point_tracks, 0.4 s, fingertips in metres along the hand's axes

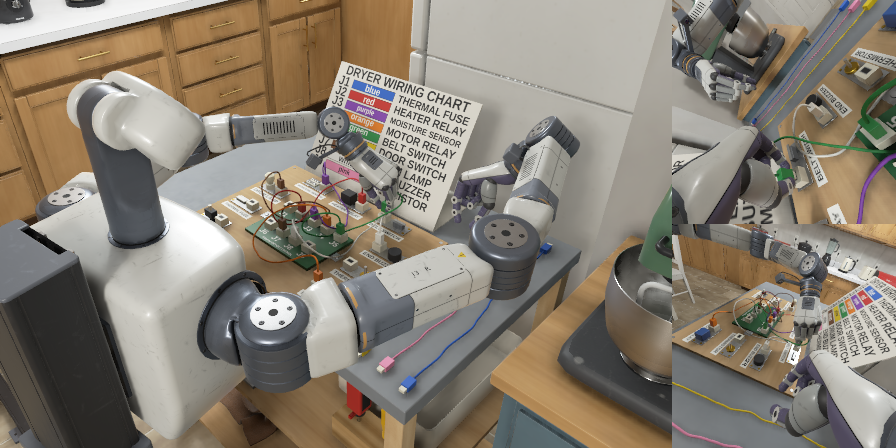R 259 -8 1171, -23 91 33, -70 -39 59, 10, tips 15 29 124, 16 64 126, 6 43 74, -10 40 66, -22 39 60. L 108 -41 1342, 23 71 66, -75 -30 58, 2, tips 14 -35 124, 16 -59 125, 7 -45 63, -10 -43 56, -22 -41 51. Base. Camera 789, -2 -82 -57
0: (484.4, 161.6, 1.131)
1: (471.7, 221.9, 1.162)
2: (459.2, 216.1, 1.180)
3 thumb: (0.015, 0.029, 0.124)
4 index: (0.016, 0.064, 0.126)
5 middle: (0.006, 0.043, 0.074)
6 ring: (-0.010, 0.040, 0.066)
7 little: (-0.022, 0.039, 0.060)
10: (372.6, 164.2, 1.262)
11: (378.8, 203.8, 1.349)
12: (386.6, 206.5, 1.336)
13 thumb: (0.014, -0.035, 0.124)
14 index: (0.016, -0.059, 0.125)
15 middle: (0.007, -0.045, 0.063)
16 ring: (-0.010, -0.043, 0.056)
17 little: (-0.022, -0.041, 0.051)
base: (0.000, 0.000, 0.000)

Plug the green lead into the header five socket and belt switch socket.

0: (484.6, 161.7, 1.131)
1: (471.9, 222.0, 1.163)
2: (459.5, 216.2, 1.180)
3 thumb: (0.016, 0.030, 0.124)
7 little: (-0.021, 0.039, 0.060)
10: (371.1, 168.4, 1.268)
11: (379.1, 207.0, 1.354)
12: (386.1, 209.4, 1.342)
13 thumb: (0.019, -0.066, 0.109)
14 index: (0.022, -0.028, 0.109)
15 middle: (0.007, -0.045, 0.064)
16 ring: (-0.010, -0.043, 0.057)
17 little: (-0.021, -0.042, 0.052)
